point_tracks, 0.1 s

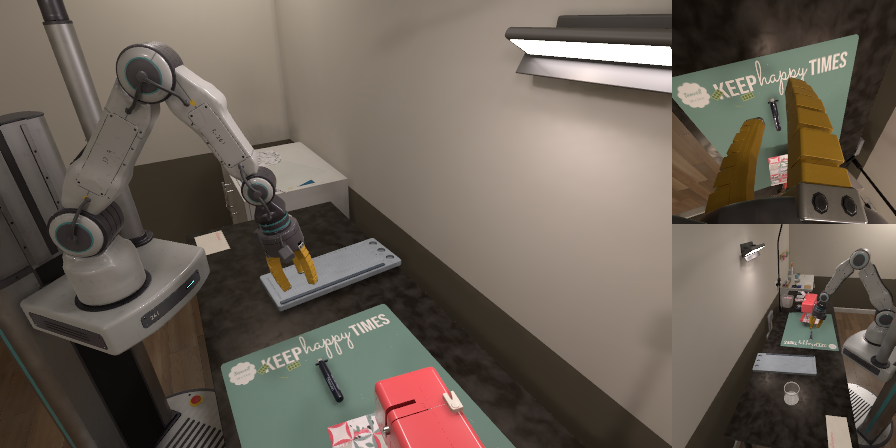R -82 127 884, 29 83 48, 82 -47 33, 49. Camera 726, -5 -87 -48
0: (280.4, 235.8, 0.826)
1: (286.1, 286.3, 0.872)
2: (311.7, 270.6, 0.895)

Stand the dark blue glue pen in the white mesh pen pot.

0: (290.0, 252.0, 0.803)
1: (292.0, 302.4, 0.852)
2: (319.9, 289.4, 0.867)
